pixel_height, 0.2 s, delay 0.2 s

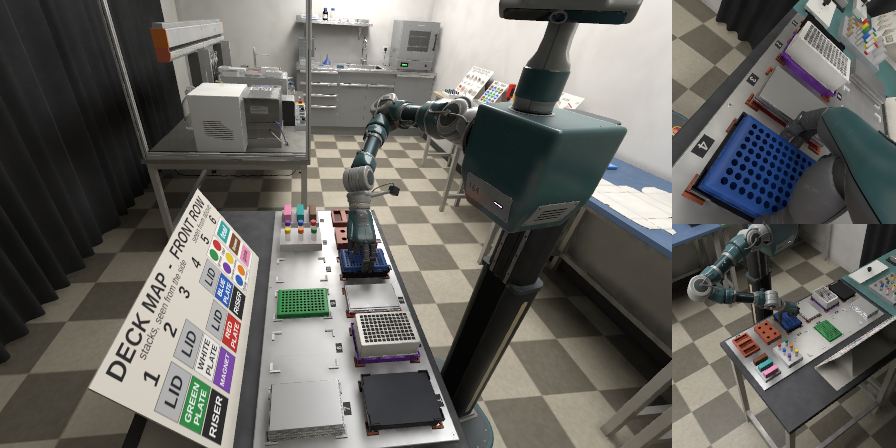R 110 571 703, 0 100 0, 11 0 -99, 80, tips 15 -2 124, 24 93 125, 6 93 125, -10 43 56, -22 42 51. Base. Camera 613, 3 55 84, 100 -5 0

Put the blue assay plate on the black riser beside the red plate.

R360248078500500500509t500495500i500506500m500506500r500498504l500498503 B500500500
